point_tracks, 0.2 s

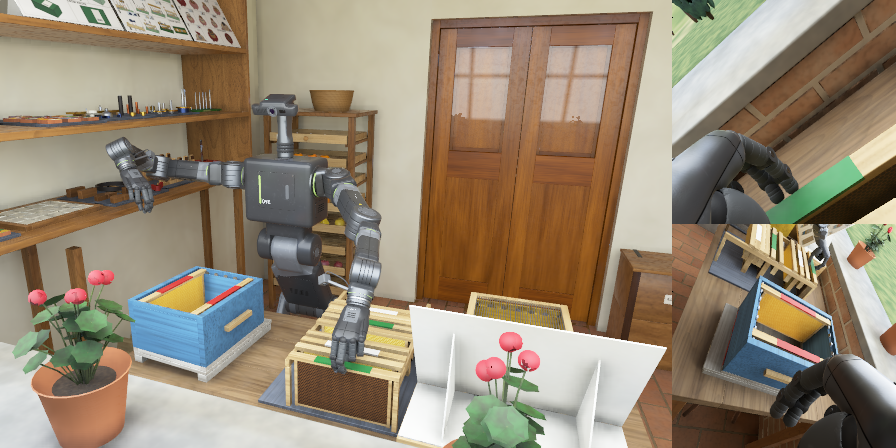R -668 -56 1675, -1 96 27, 74 19 -65, 28, tips 15 25 124, 23 67 126, 7 68 125, -10 40 66, -21 39 59. L 17 330 1141, -3 97 23, 34 -20 92, 27, tips 15 -26 124, 24 -68 126, 6 -68 125, -10 -40 66, -21 -40 59. Base. Camera 785, 1 -96 -27
0: (139.4, 172.9, 1.642)
1: (139.7, 205.9, 1.690)
2: (146.2, 208.2, 1.660)
3: (0.015, 0.025, 0.124)
4: (0.023, 0.067, 0.126)
5: (0.007, 0.068, 0.125)
6: (-0.010, 0.040, 0.066)
7: (-0.021, 0.039, 0.059)
10: (343.6, 315.1, 1.113)
11: (345.3, 357.7, 1.162)
12: (338.8, 367.0, 1.119)
13: (0.015, -0.026, 0.124)
14: (0.024, -0.068, 0.126)
15: (0.006, -0.068, 0.125)
16: (-0.010, -0.040, 0.066)
17: (-0.021, -0.040, 0.059)
base: (0.000, 0.000, 0.000)

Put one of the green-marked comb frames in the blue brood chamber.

0: (139.4, 172.9, 1.642)
1: (139.6, 205.9, 1.690)
2: (146.2, 208.2, 1.660)
7: (-0.022, 0.040, 0.059)
10: (343.6, 315.0, 1.113)
11: (344.7, 358.5, 1.158)
12: (339.4, 366.0, 1.123)
13: (0.015, -0.030, 0.124)
14: (0.024, -0.061, 0.125)
15: (0.006, -0.063, 0.125)
